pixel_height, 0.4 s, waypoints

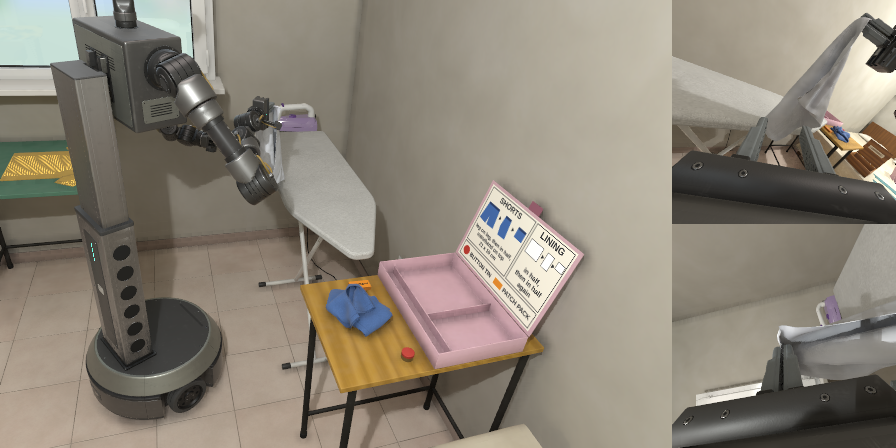R -191 624 1812, 28 0 96, 0 100 0, 2. L -361 853 1929, 97 4 -23, -22 -27 -94, 45. Base. Camera 1049, 5 53 85, 100 -9 0

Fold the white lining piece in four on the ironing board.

R269105422500484500498 L231142201527509497499 B500500500
